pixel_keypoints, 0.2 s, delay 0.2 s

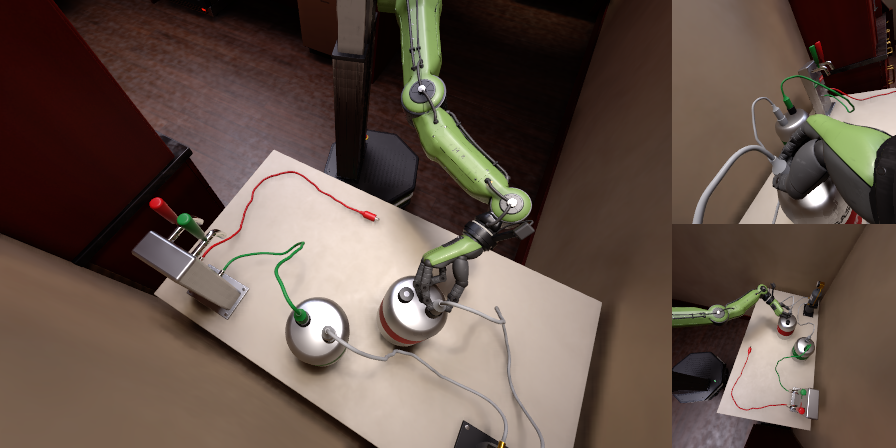R 196 153 581, -11 99 7, -98 -12 14, 16, tips 14 30 124, 19 61 125, 4 61 125, -10 43 56. Base. Camera 856, -3 -44 -90

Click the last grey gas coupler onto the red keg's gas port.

R606528529605619531595617527t507545475i501475489m501477488r500500500 B500500500
